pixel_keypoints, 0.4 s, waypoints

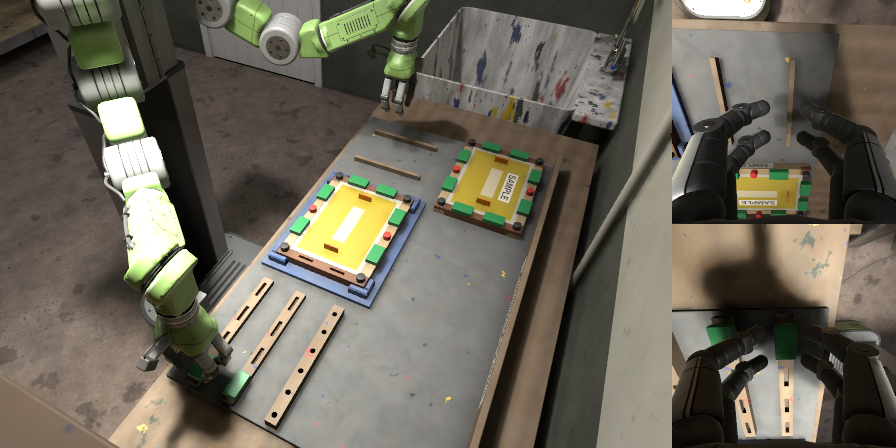R -234 235 829, 0 69 72, -89 -33 31, 38, tips 18 -27 146, 18 27 147, -18 27 147, -18 -27 147. L 158 -306 1237, 0 69 73, 45 -65 61, 30, tips 18 23 146, 18 -23 146, -18 -23 147, -18 23 147. Base. Camera 813, 0 -69 -72

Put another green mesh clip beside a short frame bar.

R349646502378713502351692502t500501500i500500500m500500500r500499500 L565255500564312502556329498t500501500i500499500m500500500r500500500 B500500500
